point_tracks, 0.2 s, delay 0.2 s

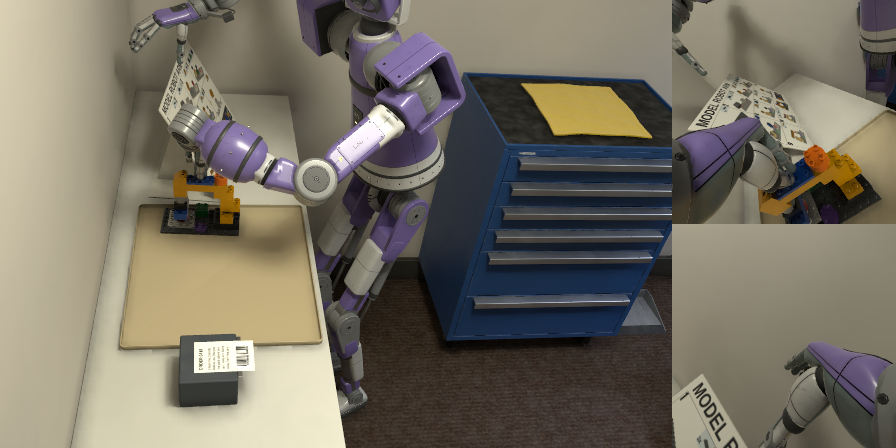R -438 -422 1722, -44 80 40, -77 -11 -63, 96, tips 15 -12 123, 21 106 124, 4 106 125, -13 107 122. L -325 -123 1673, -12 77 62, 7 63 -77, 0, tips 15 -40 125, 24 -51 126, 6 -51 125, -10 -40 66. Base. Camera 1990, 11 -78 -62
0: (174.7, 7.3, 1.674)
1: (178.9, 58.4, 1.759)
2: (135.2, 45.8, 1.686)
3: (0.015, -0.012, 0.123)
4: (0.021, 0.106, 0.124)
5: (0.004, 0.106, 0.125)
6: (-0.013, 0.107, 0.122)
10: (199.3, 128.6, 1.599)
11: (199.2, 174.0, 1.666)
12: (199.9, 169.2, 1.681)
13: (0.015, -0.040, 0.125)
14: (0.024, -0.051, 0.126)
15: (0.006, -0.051, 0.125)
16: (-0.010, -0.040, 0.066)
base: (0.000, 0.000, 0.000)

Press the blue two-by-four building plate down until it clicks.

0: (174.2, 7.5, 1.674)
1: (178.5, 58.6, 1.759)
2: (134.8, 46.1, 1.685)
10: (199.0, 135.7, 1.609)
11: (199.1, 180.7, 1.675)
12: (199.8, 175.9, 1.691)
13: (0.019, -0.075, 0.106)
14: (0.019, -0.033, 0.117)
15: (0.004, -0.035, 0.115)
16: (-0.010, -0.040, 0.063)
